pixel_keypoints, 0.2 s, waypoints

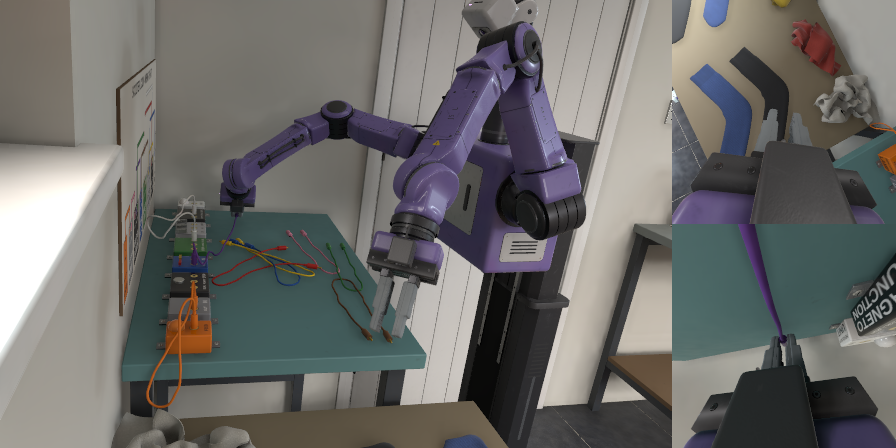R -290 -37 1626, -19 45 87, -98 -6 -18, 10. L 70 138 758, -29 93 -23, -92 -20 33, 20. Base. Camera 1349, 11 -95 -31

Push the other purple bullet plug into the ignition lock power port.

R402422485405457484398456486 L573526500
